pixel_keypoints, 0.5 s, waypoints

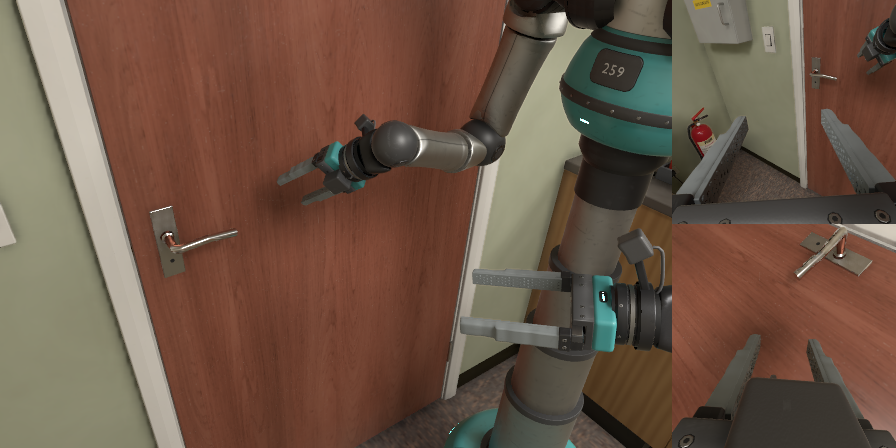R -72 -63 930, -70 25 66, -67 -56 -49, 51. L 163 88 592, -92 -4 40, 36 -50 79, 80. Camera 1558, 0 -84 -54

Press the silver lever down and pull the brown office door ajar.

R448416468431491461408450502 L755628500
